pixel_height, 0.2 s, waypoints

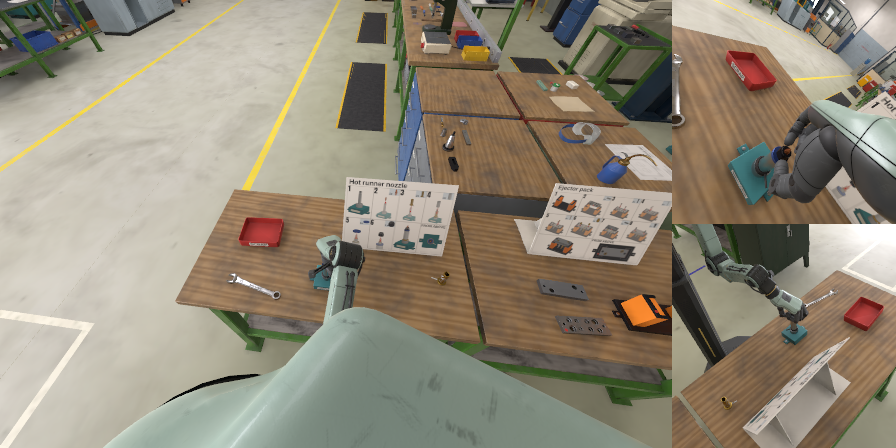R -31 805 450, -1 100 -1, -34 1 94, 16, tips 22 31 129, 23 81 131, 8 52 89, -13 49 79. Base. Head -62 52. Camera 926, 0 79 62, 100 0 0

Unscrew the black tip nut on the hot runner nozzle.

R326263121501531499501t500500500i500499500r500500501 B500500500 E502500
